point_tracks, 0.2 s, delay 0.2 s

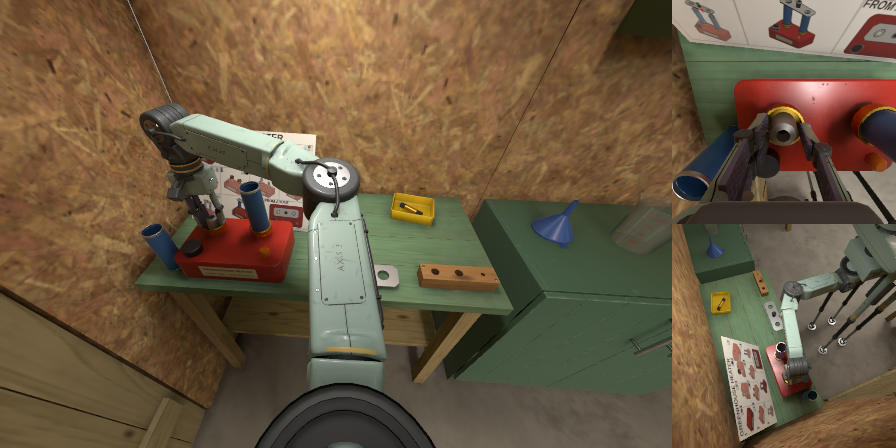R -334 -17 647, 0 74 68, 100 5 -6, 40. Base. Head 5 43. Camera 1353, 0 -74 -68
0: (192.8, 178.1, 0.565)
1: (200.1, 216.0, 0.648)
2: (221.5, 217.1, 0.645)
base: (0.000, 0.000, 0.000)
head: (0.087, 0.744)

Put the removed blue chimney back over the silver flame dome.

0: (191.0, 174.0, 0.558)
1: (198.2, 212.8, 0.641)
2: (220.5, 214.0, 0.637)
